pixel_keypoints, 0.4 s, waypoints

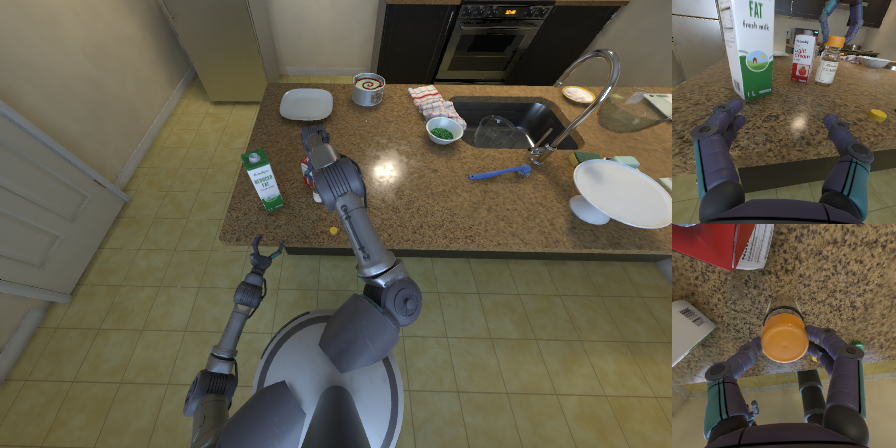R -59 -143 743, 0 50 87, 99 9 -5, 30, tips 0 -21 95, 8 21 96, -8 20 96. L -205 51 704, 21 -83 52, 98 18 -10, 66, tips 0 39 96, 8 -38 97, -8 -38 97. Camera 1604, 0 -50 -87

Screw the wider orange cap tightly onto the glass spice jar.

R510380524503422521514422523t500535478i500470486m500470486 L419577500448527499420519501t500500500i500500500m500500500
